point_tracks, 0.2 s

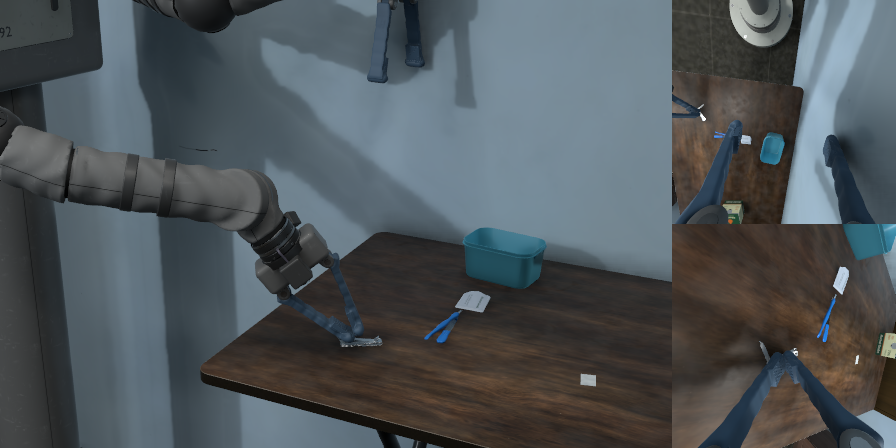R 22 150 1463, 59 73 34, 80 -59 -13, 0. L 100 -258 1695, 0 94 35, 49 -31 81, 124. Camera 678, 0 -94 -35
0: (299.1, 267.8, 1.422)
1: (344.6, 332.0, 1.464)
2: (355.8, 324.0, 1.462)
10: (397.1, -7.3, 1.653)
11: (414.6, 58.8, 1.754)
12: (375.8, 74.8, 1.637)

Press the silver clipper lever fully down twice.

0: (299.8, 259.4, 1.418)
1: (344.9, 324.3, 1.460)
2: (356.2, 316.3, 1.457)
10: (397.4, -7.1, 1.653)
11: (414.9, 59.0, 1.754)
12: (376.1, 75.0, 1.636)
